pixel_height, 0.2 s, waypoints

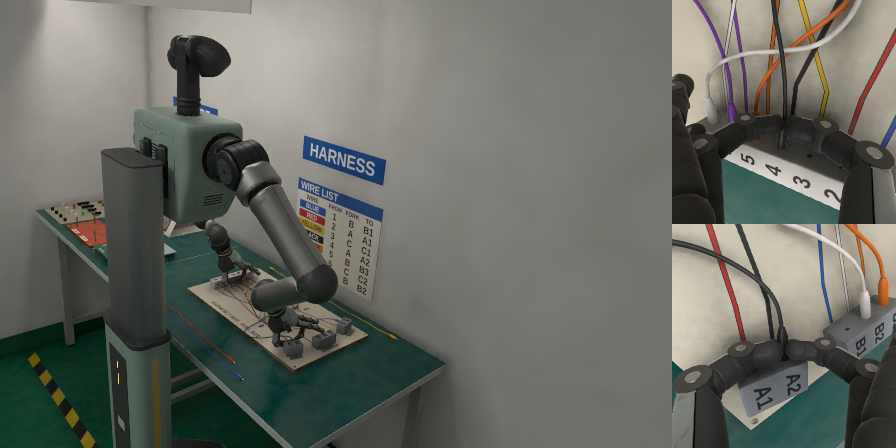R -50 945 1460, 38 88 27, 80 -46 38, 2, tips 0 -11 130, 23 94 136, 0 9 131, -23 92 137. L -295 944 1846, 32 91 25, -66 41 -63, 0, tips 0 10 129, 23 -79 145, 0 -7 132, -23 -79 145. Base. Camera 977, 3 34 94, 100 -9 0

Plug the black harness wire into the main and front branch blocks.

R294341031500500500501t500499500i500500500m500501500r500500500 L238281032500501500517t500516500i500477485m500483498r500477485 B500500500
